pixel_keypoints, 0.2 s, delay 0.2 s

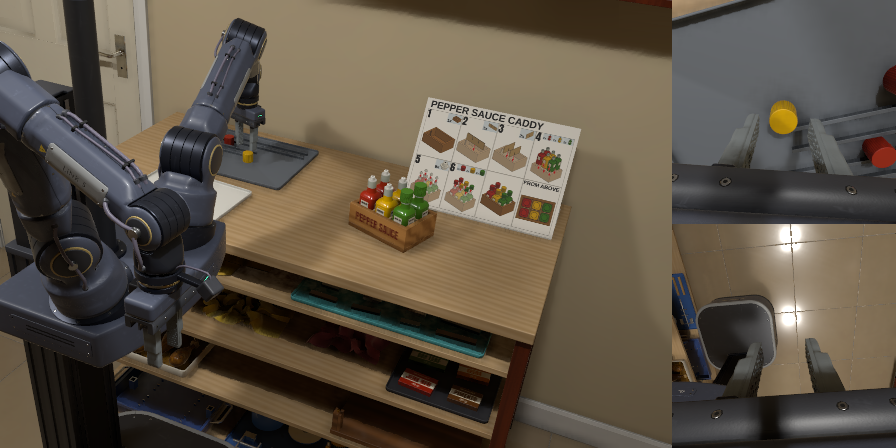R -255 185 1076, -7 86 51, -38 44 -81, 40. L -267 -240 2154, -7 86 50, -75 -38 54, 46. Base. Camera 962, 7 -86 -50

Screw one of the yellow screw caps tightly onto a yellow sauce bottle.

R325586500340667500317702500 L412339511404388510419400511 B500500500
